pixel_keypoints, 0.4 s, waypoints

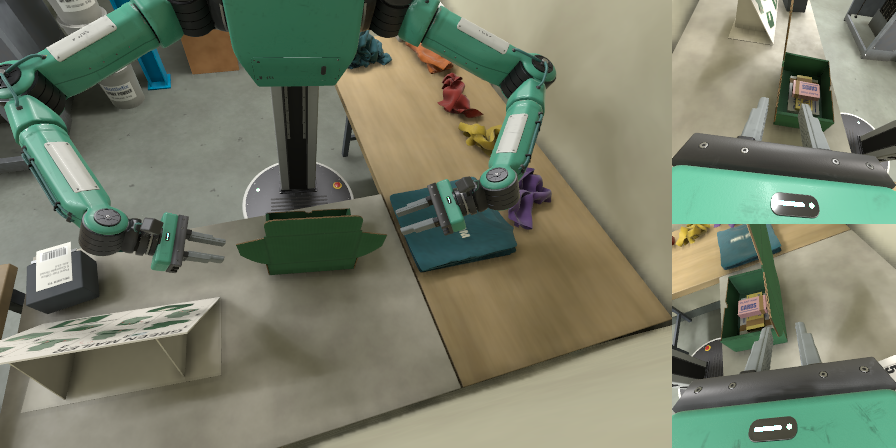R -258 58 707, 81 22 55, 9 88 -47, 29. L 156 -7 740, -89 32 32, -13 -85 51, 38. Base. Camera 863, 8 -51 -85

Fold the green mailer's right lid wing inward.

R321526495383525495381556493 L619466500 B500500500
